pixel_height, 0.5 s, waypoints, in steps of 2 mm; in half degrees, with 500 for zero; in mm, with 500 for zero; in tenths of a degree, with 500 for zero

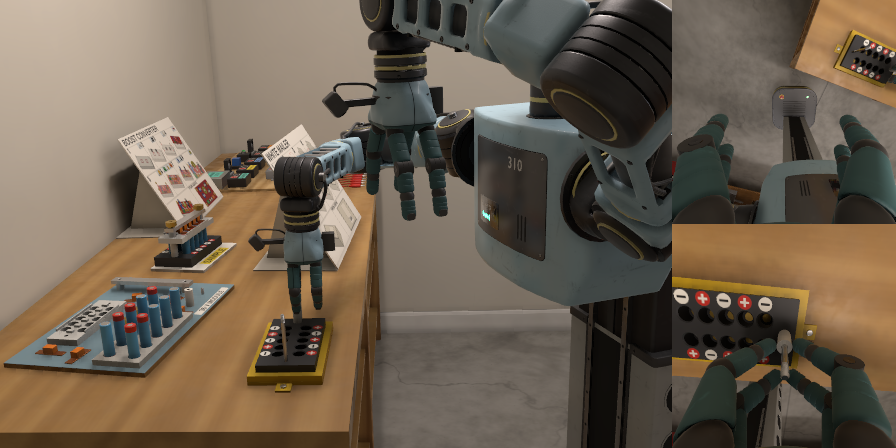R -75 466 1145, 0 100 0, -2 0 100, 16, tips 19 -15 131, 19 16 131, -19 9 128, -19 -9 128. L 70 203 822, 0 100 0, -26 0 97, 112, tips 19 66 131, 19 -66 131, -19 -66 131, -19 66 131. Base. Camera 1390, -1 28 96, 100 5 0

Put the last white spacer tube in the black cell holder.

R292261497500501500515t500492500i500507500m500514502r500486502 L403193594 B500500500
